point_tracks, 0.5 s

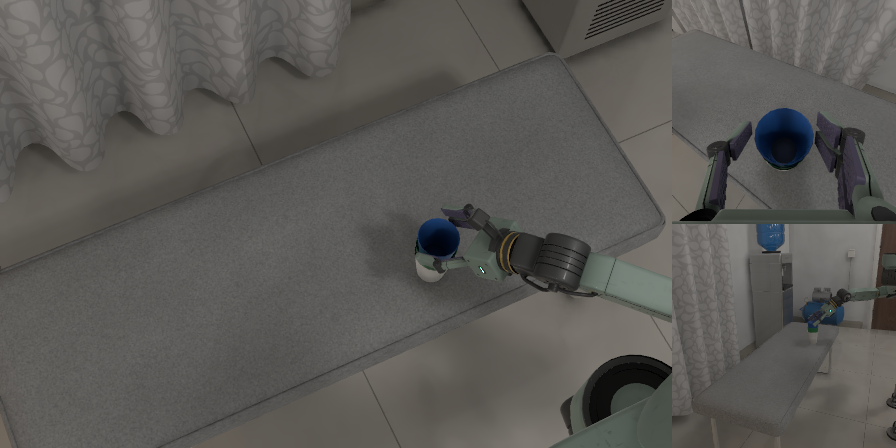R 168 22 1729, -65 -13 75, 56 -75 35, 80. Camera 2156, 2 -41 -91
0: (495.1, 247.8, 1.639)
1: (422.3, 260.1, 1.711)
2: (454.6, 213.5, 1.746)

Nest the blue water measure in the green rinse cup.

0: (496.4, 244.2, 1.627)
1: (418.7, 263.0, 1.695)
2: (459.8, 204.0, 1.739)
